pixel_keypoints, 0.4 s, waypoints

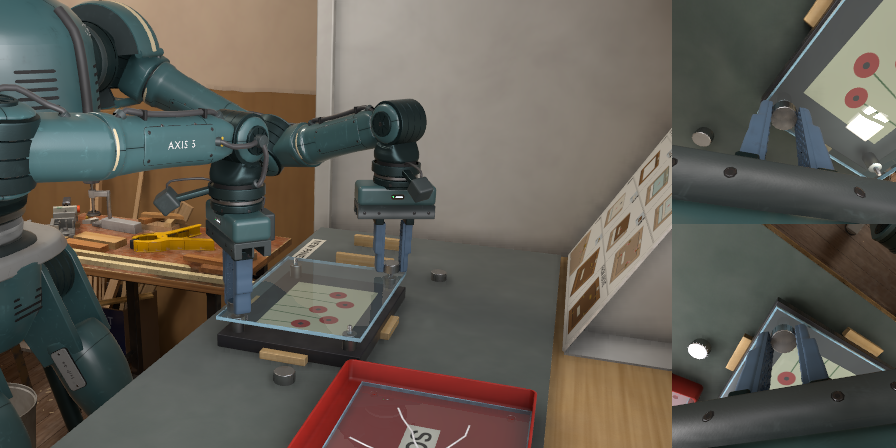R -125 96 934, -3 96 29, -46 -27 85, 24. L 81 57 1083, -3 96 29, -99 0 -10, 24. Base. Camera 431, 2 -96 -28

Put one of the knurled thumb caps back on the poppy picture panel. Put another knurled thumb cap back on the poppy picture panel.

R401477500403616511400608491 L558440500547558502560559498 B500500500
